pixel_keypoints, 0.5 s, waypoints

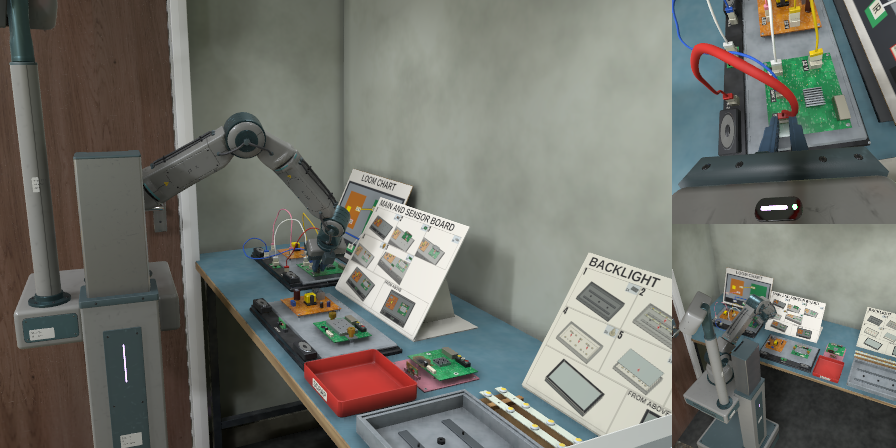R -52 130 1888, -23 62 75, 93 -8 35, 14. Base. Camera 1431, 0 -97 -23

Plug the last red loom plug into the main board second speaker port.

R491526500475563498489561500 B500500500
